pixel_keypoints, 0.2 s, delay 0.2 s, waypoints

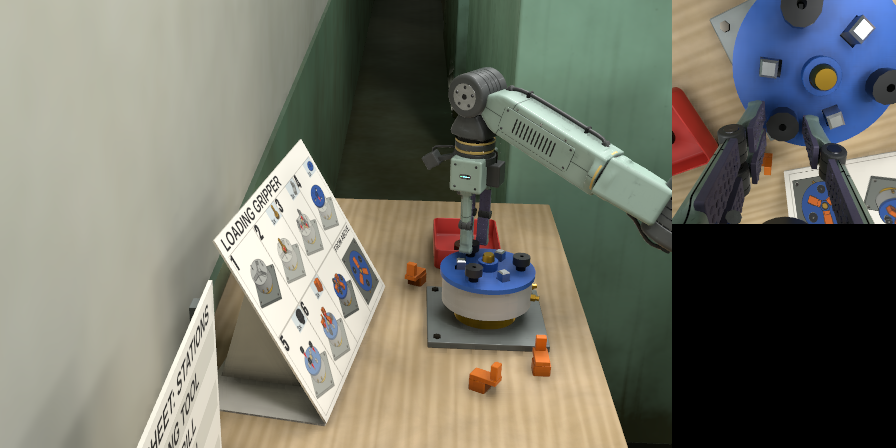R 221 22 1602, 1 92 39, -45 36 -82, 32. Base. Camera 1656, 0 -92 -40

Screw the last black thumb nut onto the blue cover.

R637416500634508503632529497 B500500500
